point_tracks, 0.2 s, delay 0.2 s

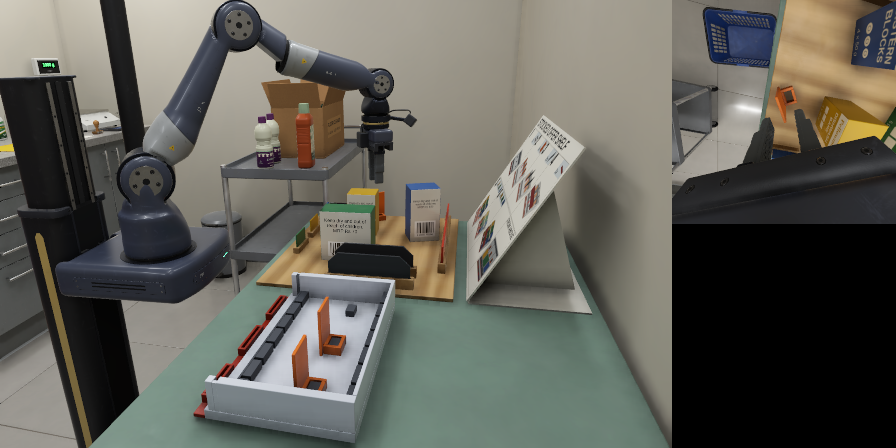R 100 -118 1206, 3 95 32, 26 30 -92, 30. Base. Camera 1254, -3 -95 -32
0: (374.9, 127.2, 1.168)
1: (371.9, 173.8, 1.229)
2: (378.6, 178.0, 1.183)
base: (0.000, 0.000, 0.000)

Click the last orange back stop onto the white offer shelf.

0: (375.5, 131.4, 1.177)
1: (372.3, 177.5, 1.238)
2: (379.3, 181.8, 1.192)
